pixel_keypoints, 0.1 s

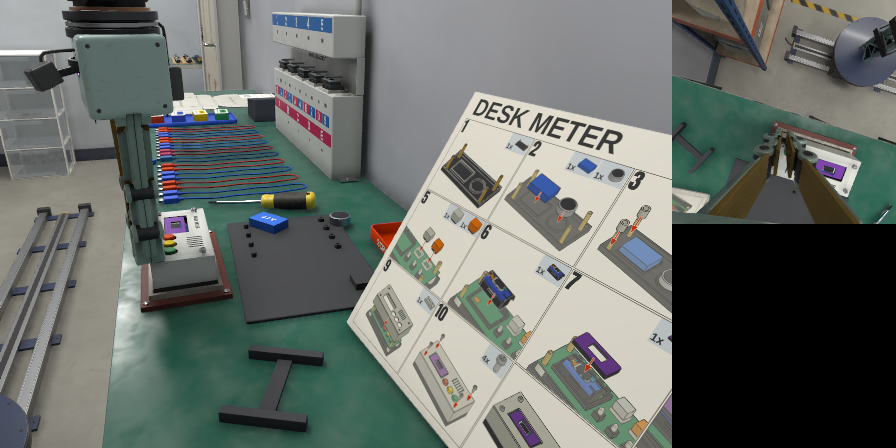R -231 23 610, -1 92 39, -48 -35 81, 8. Base. Camera 346, 1 -92 -40

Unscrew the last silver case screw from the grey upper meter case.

R298385495318533502308524489
